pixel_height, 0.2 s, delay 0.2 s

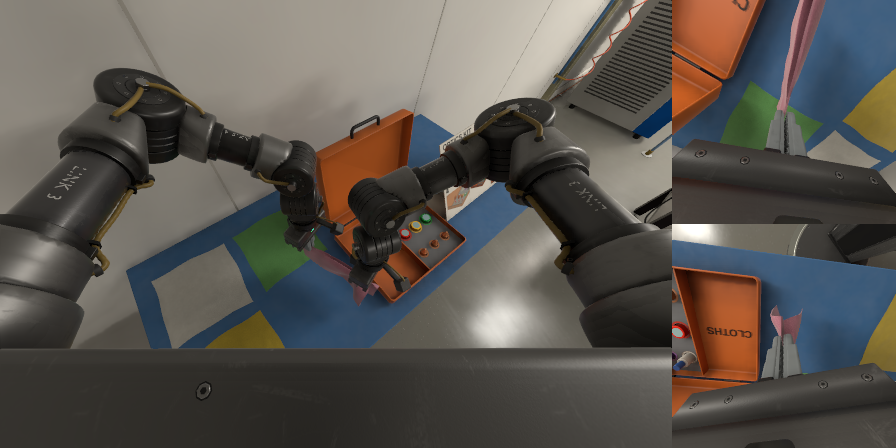R 77 625 231, 1 100 0, -55 0 -84, 2. L -76 623 330, 0 100 0, -54 0 -84, 3. Base. Head 0 57. Camera 801, 0 84 54, 100 0 0

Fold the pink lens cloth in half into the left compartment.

R365278176500500500499 L308244177500500500498 B500500379
